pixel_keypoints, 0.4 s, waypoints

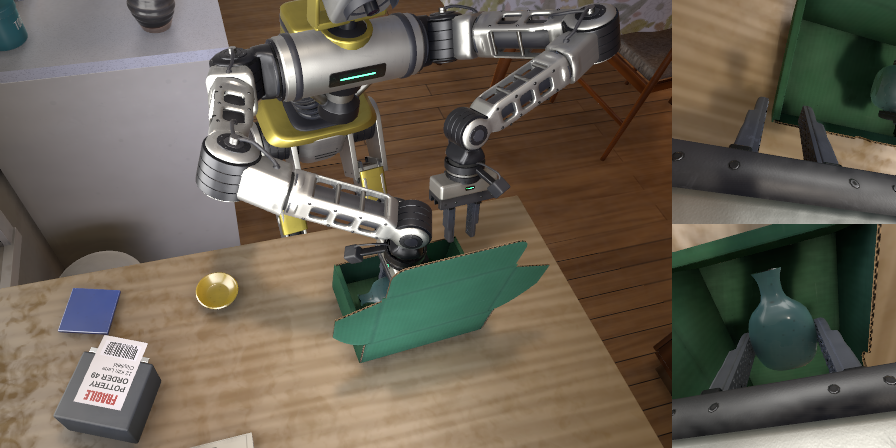R 103 124 1009, -6 59 81, -31 -78 55, 63. L 233 15 1036, 6 84 54, -95 22 -23, 34. Base. Camera 952, 6 -59 -81

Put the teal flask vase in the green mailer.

R560569544558644542544593537 L626426500 B500500500
